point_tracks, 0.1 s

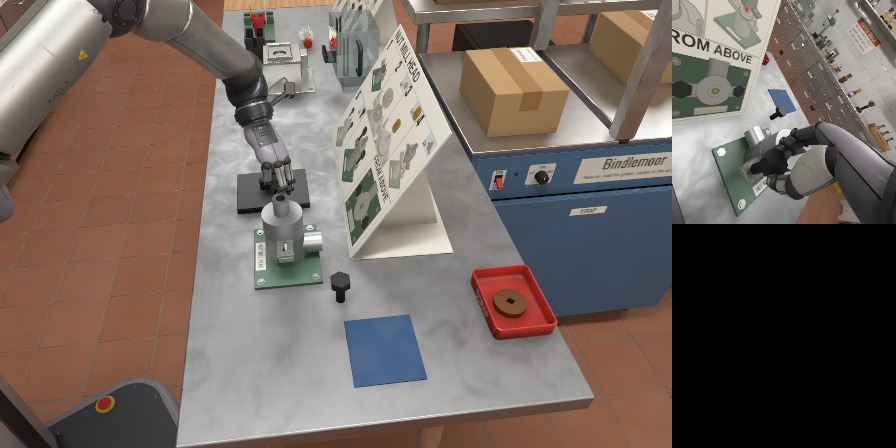R -100 -69 908, 1 74 68, 46 60 -66, 23, tips 7 22 104, 20 58 105, 5 57 105, -8 35 47. Base. Camera 1491, -1 -73 -68
0: (272.3, 125.2, 0.827)
1: (273.6, 177.3, 0.922)
2: (283.1, 190.7, 0.894)
3: (0.007, 0.022, 0.104)
4: (0.020, 0.058, 0.105)
5: (0.005, 0.057, 0.105)
6: (-0.008, 0.035, 0.047)
base: (0.000, 0.000, 0.000)

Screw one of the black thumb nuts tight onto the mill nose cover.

0: (273.2, 124.8, 0.827)
1: (276.2, 179.2, 0.917)
2: (282.3, 187.9, 0.899)
3: (0.011, 0.027, 0.103)
4: (0.020, 0.055, 0.104)
5: (0.005, 0.055, 0.104)
6: (-0.009, 0.036, 0.047)
